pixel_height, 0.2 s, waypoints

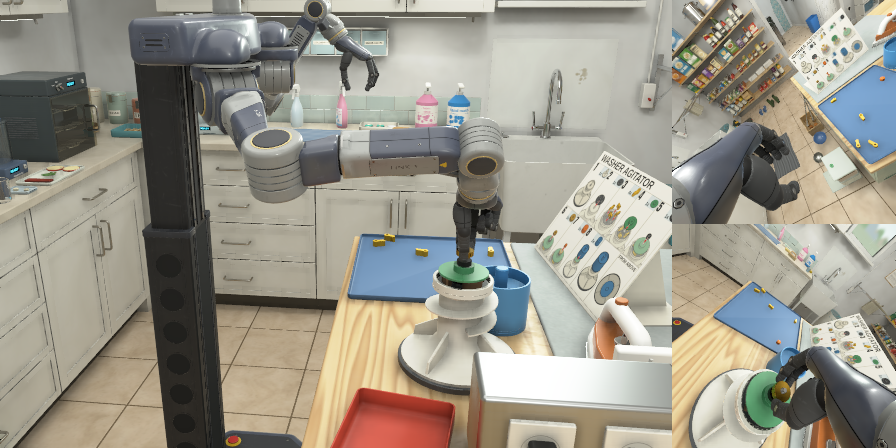R 224 410 1005, 0 100 0, 25 0 97, 23, tips 15 28 124, 23 65 125, 6 66 125, -10 42 56, -22 42 51. L 62 229 1783, 0 100 0, -99 0 11, 40, tips 15 -19 124, 21 -74 125, 4 -75 125, -12 -75 122, -27 -77 109. Base. Camera 635, 0 34 94, 100 0 0

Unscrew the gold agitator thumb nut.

R464249225500460500487t500501500i500500500m500500500r500500500l501499500 L357085406500500500501t500500500i500501500m500499500r500500500l500500500 B500500500
